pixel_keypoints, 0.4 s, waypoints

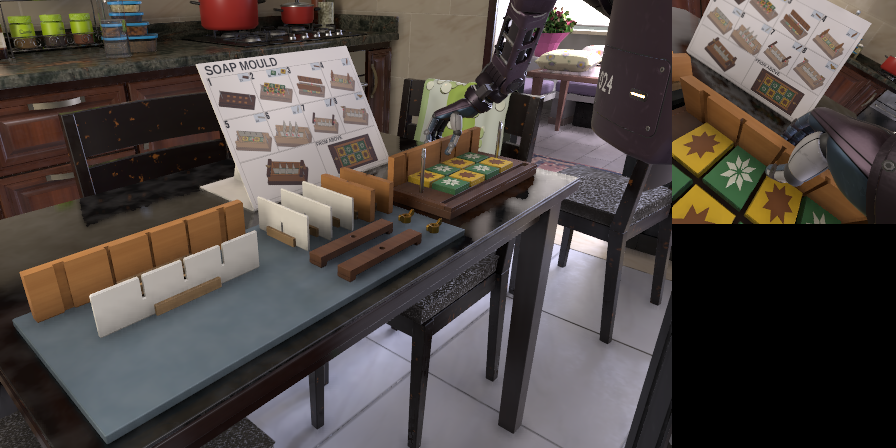R 228 -168 1158, -21 95 22, -79 -30 53, 30, tips 13 18 105, 17 61 106, 3 60 106, -11 60 103, -23 59 92. Base. Camera 1166, -1 -91 -42

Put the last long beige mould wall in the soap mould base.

R616299498611384500593377497t500500500i500499500m500501500r500501500l500502500 B500500500
